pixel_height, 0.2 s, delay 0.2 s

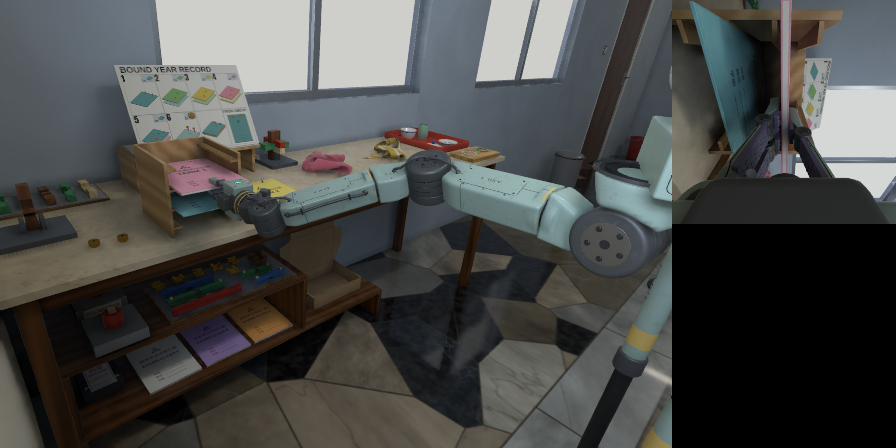R -291 379 1014, -67 0 75, 0 -100 0, 7. Base. Camera 521, 3 42 91, 100 -6 0

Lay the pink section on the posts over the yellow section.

R227186158501500501493 B500500500
